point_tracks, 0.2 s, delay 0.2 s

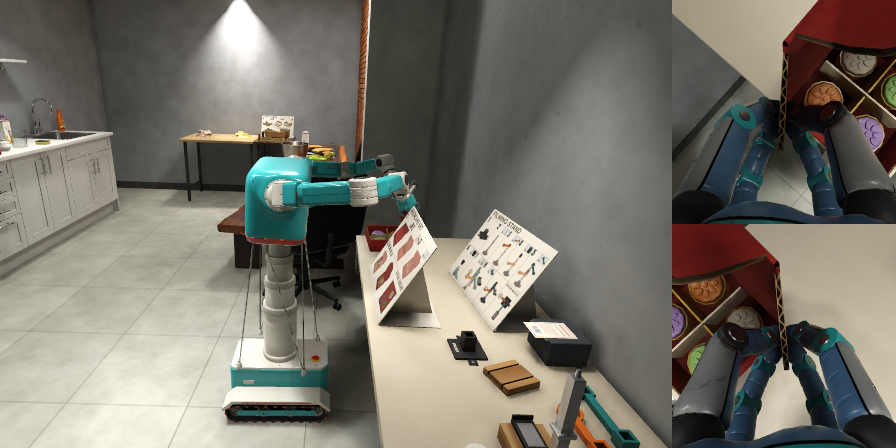R 320 -36 1756, 38 62 69, 13 70 -70, 1, tips 0 -8 121, 6 0 122, 0 7 123, -8 0 122. L 316 -107 1967, 38 91 -18, -15 -13 -98, 1, tips 0 7 122, 7 0 123, 0 -7 123, -8 0 122. Base. Camera 700, 3 -95 -32
0: (403.1, 195.8, 1.674)
1: (409.9, 212.8, 1.764)
2: (411.2, 216.3, 1.749)
3: (0.000, -0.008, 0.121)
4: (0.006, 0.000, 0.122)
5: (0.000, 0.007, 0.123)
6: (-0.008, 0.000, 0.122)
10: (391.2, 177.9, 1.988)
11: (401.5, 200.0, 1.957)
12: (401.5, 200.8, 1.977)
13: (0.000, 0.007, 0.122)
14: (0.007, 0.000, 0.123)
15: (0.000, -0.007, 0.123)
16: (-0.008, 0.000, 0.122)
base: (0.000, 0.000, 0.000)

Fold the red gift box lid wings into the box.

0: (397.7, 194.0, 1.698)
1: (409.0, 212.3, 1.772)
2: (409.0, 215.5, 1.758)
3: (0.001, 0.014, 0.105)
4: (-0.023, 0.007, 0.097)
5: (0.003, -0.025, 0.095)
6: (0.023, 0.008, 0.095)
10: (387.7, 178.8, 1.963)
11: (401.1, 200.3, 1.947)
12: (400.0, 201.0, 1.967)
13: (0.000, -0.016, 0.104)
14: (-0.027, 0.000, 0.091)
15: (0.000, 0.026, 0.093)
16: (0.023, 0.000, 0.094)
